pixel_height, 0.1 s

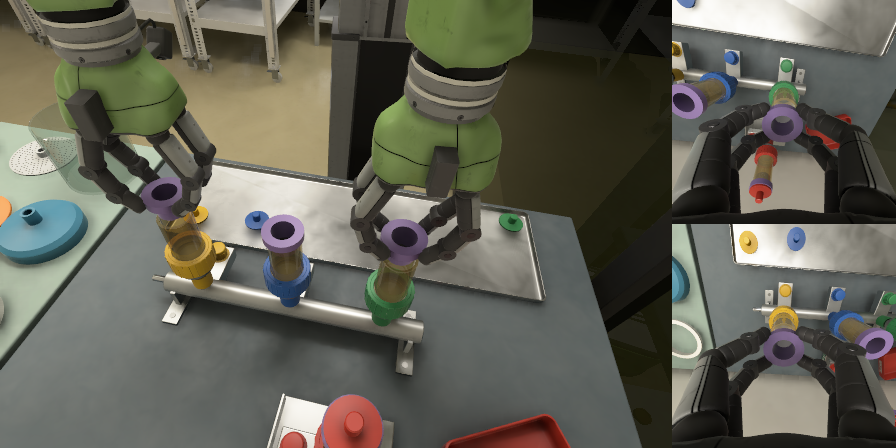R -171 278 276, 0 100 0, 100 0 -10, 27, tips 19 -22 146, 18 21 146, -18 22 146, -18 -21 146. L 82 278 224, 1 100 -1, 100 -1 -9, 27, tips 19 20 146, 18 -23 146, -18 -23 146, -18 19 146. Base. Camera 518, 3 76 65, 100 -4 0

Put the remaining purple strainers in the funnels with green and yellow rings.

R164190240500500500485t500509497i500485495m500485495r500516494 L406235240500500500486t500489496i500516495m500516495r500484495 B500500500
